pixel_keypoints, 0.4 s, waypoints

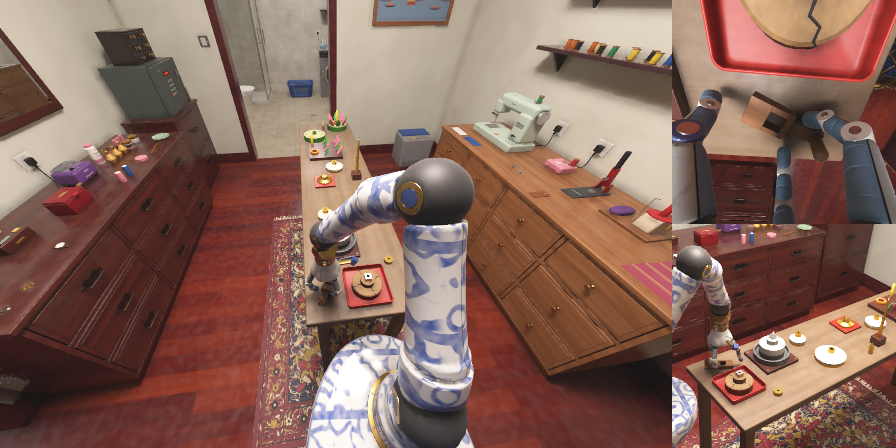R -32 208 750, -1 71 70, -30 66 -68, 82, tips 0 -82 146, 28 16 146, -28 16 146. Base. Head -1 46. Camera 1508, 0 -71 -70

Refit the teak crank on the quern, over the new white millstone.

R488564516494578509485613520t500500500i500500500m500500500 B500500500
